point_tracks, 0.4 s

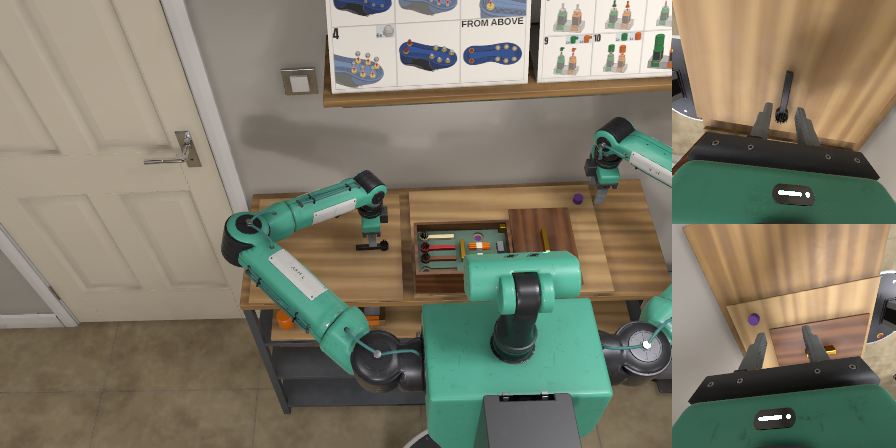R 685 -87 1838, 9 59 80, -3 80 -60, 53. L 100 34 1917, 9 59 80, 0 -80 60, 34. Base. Camera 1637, -9 -59 -80
0: (605.6, 159.4, 1.742)
1: (592.8, 179.2, 1.859)
2: (598.3, 200.7, 1.816)
10: (369.2, 208.7, 1.821)
11: (371.2, 227.5, 1.933)
12: (371.9, 243.4, 1.901)
base: (0.000, 0.000, 0.000)

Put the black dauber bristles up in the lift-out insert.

0: (605.5, 159.3, 1.742)
1: (592.7, 179.2, 1.859)
2: (598.2, 200.7, 1.816)
10: (369.7, 210.0, 1.826)
11: (371.6, 228.6, 1.938)
12: (372.5, 244.6, 1.906)
